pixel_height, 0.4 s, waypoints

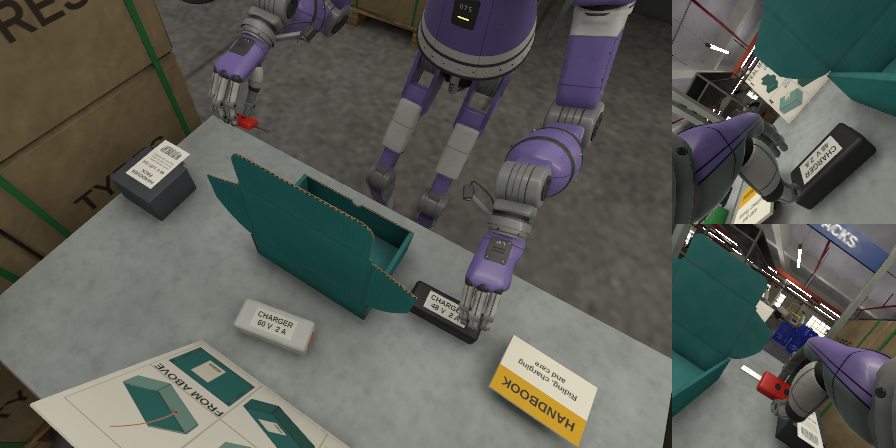R -176 508 542, -19 90 -39, -45 -44 -78, 28, tips 15 26 124, 21 68 125, 4 69 125, -12 63 122. L 254 623 206, 6 91 -41, 54 32 78, 51, tips 15 -14 125, 21 -81 125, 4 -80 125, -12 -80 122. Base. Camera 702, 2 86 51, 100 -2 0

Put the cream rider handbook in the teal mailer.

R238115194500500500485t500509498i500495499m500496499 L534315099479513534479t500492500i500512500m500511500r500511500 B500500500
